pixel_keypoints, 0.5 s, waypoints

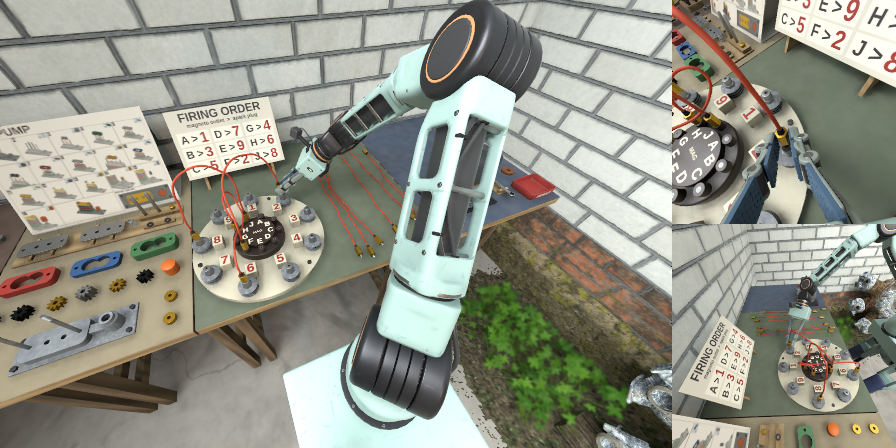R -167 -119 763, -69 40 61, 13 -75 64, 16. Base. Camera 591, 0 -65 -76

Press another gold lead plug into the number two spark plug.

R470415511447450518448444504 B500500500
